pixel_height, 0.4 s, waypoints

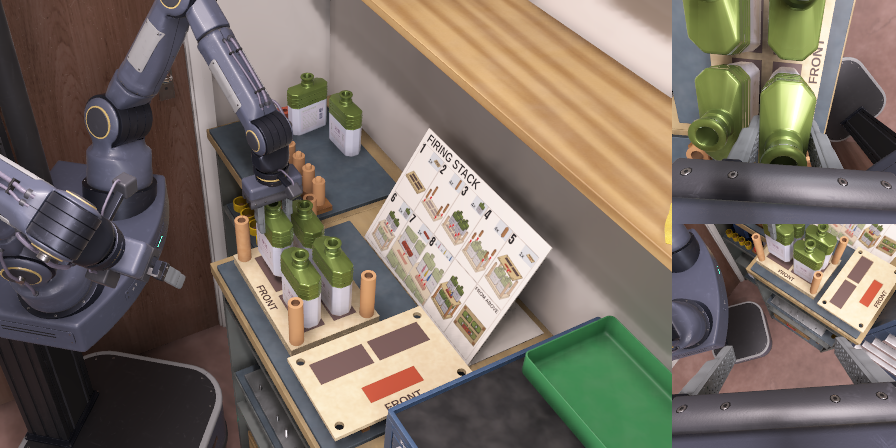R -275 861 847, 21 84 50, 93 0 -38, 110. L -112 1123 1241, 0 100 0, -89 0 -46, 46. Base. Camera 1300, 1 67 74, 100 -1 0

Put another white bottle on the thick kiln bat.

R141268440500500500500 L273227162500500500494 B500500500
